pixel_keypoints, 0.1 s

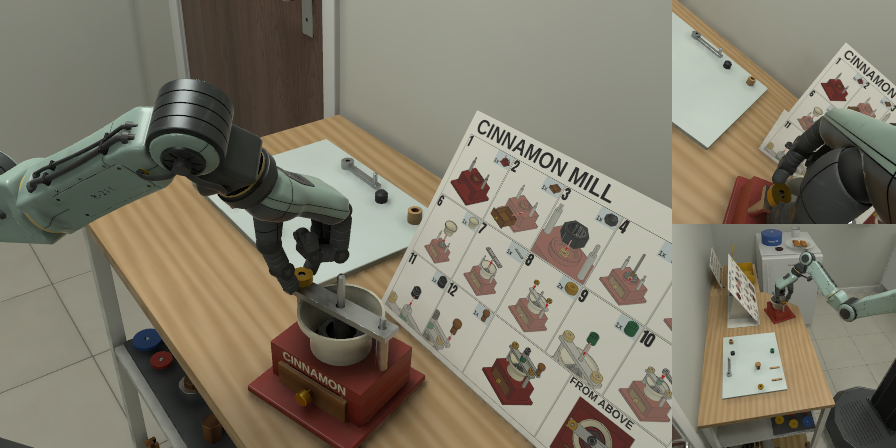R -42 55 860, 1 83 55, 81 -33 48, 8, tips 13 38 149, 27 75 150, 8 54 83, -14 50 75. Base. Camera 668, 0 -83 -55

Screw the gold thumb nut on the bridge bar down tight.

R460437500456573502471564498t511511496i495490497m500500499r500500500 B500500500
